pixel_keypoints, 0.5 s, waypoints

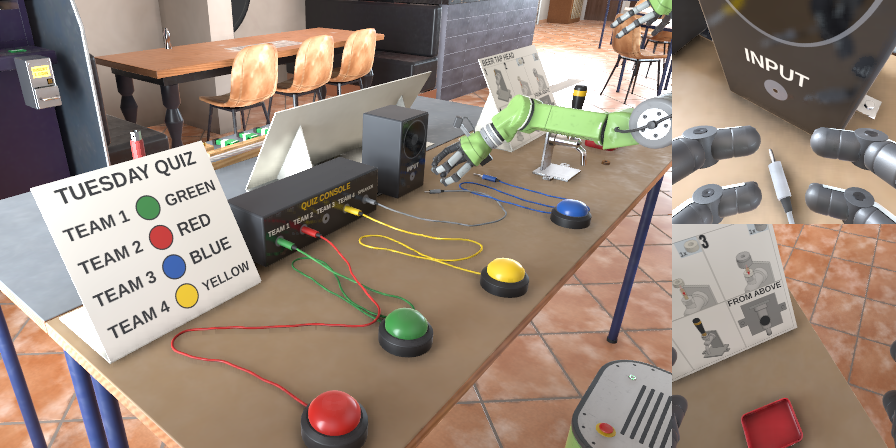R 892 -583 1610, -29 35 89, 91 -18 37, 126, tips 18 -74 147, 18 74 147, -18 74 147, -18 -74 147. L 254 -126 1373, -74 52 41, 18 -44 88, 26, tips 18 22 131, 18 -21 131, -18 -21 131, -18 21 131. Base. Camera 546, 0 -90 -44

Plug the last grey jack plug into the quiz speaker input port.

R830164500 L634402517595439508596446516t500497499i500507498m500507498r500493498 B500500500
